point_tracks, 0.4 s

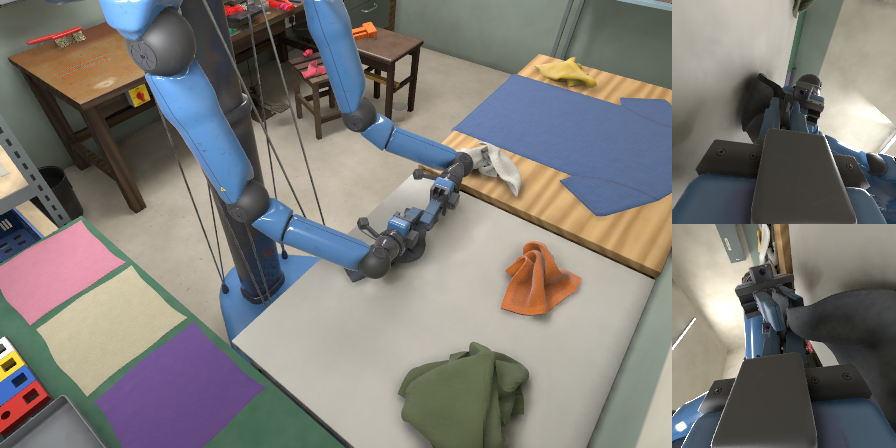R 208 -23 1155, 54 -50 68, -5 78 62, 11. L 236 -3 1144, -52 74 -43, -14 -57 -81, 15. Base. Camera 1047, -3 -69 -72
0: (393.6, 238.0, 1.074)
1: (414.7, 209.4, 1.145)
2: (412.8, 218.9, 1.165)
10: (443.8, 189.6, 1.196)
11: (425.2, 218.0, 1.130)
12: (424.8, 225.5, 1.158)
base: (0.000, 0.000, 0.000)

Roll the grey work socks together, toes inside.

0: (393.2, 239.3, 1.073)
1: (415.0, 209.5, 1.142)
2: (412.3, 222.4, 1.168)
10: (443.4, 189.2, 1.195)
11: (424.6, 218.2, 1.132)
12: (424.2, 224.3, 1.154)
